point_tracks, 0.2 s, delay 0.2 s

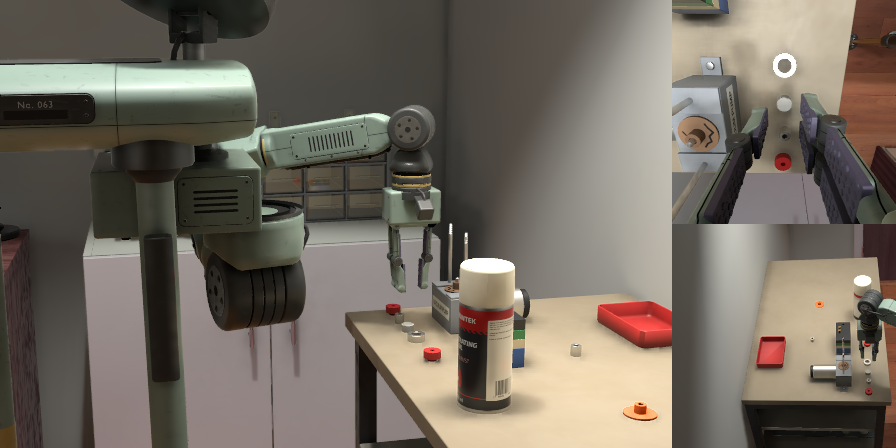R 122 88 1523, 1 98 20, -98 5 -20, 28. Base. Camera 486, -1 -98 -20
0: (410.2, 204.5, 1.499)
1: (423.9, 275.8, 1.528)
2: (395.5, 277.6, 1.518)
base: (0.000, 0.000, 0.000)

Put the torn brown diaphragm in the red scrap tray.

0: (434.9, 182.7, 1.531)
1: (447.7, 252.9, 1.560)
2: (420.0, 254.5, 1.550)
